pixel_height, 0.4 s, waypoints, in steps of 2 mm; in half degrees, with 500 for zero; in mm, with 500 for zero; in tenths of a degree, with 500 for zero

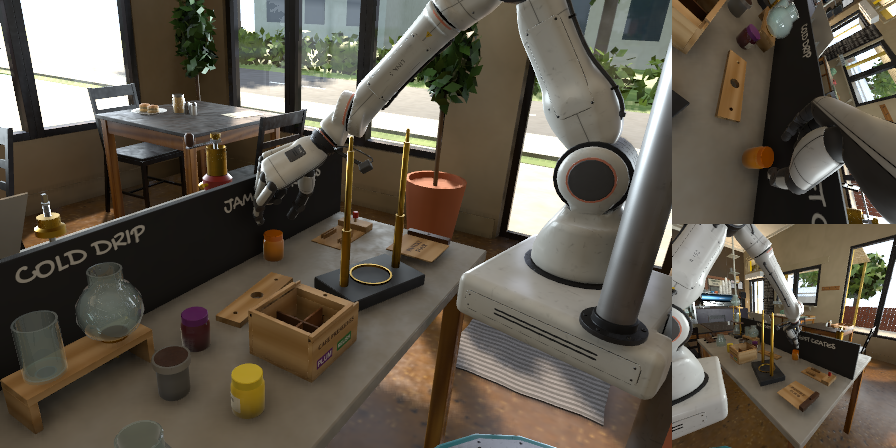R -121 427 1077, -25 91 33, -83 -3 -55, 38, tips 21 25 177, 21 107 178, 9 62 106, -14 57 93, -31 56 84. Base. Camera 1322, 1 38 92, 100 -4 0

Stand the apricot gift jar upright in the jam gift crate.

R274226433500500500499t501501500i500499500m500500500r500500499l500500500 B500500500
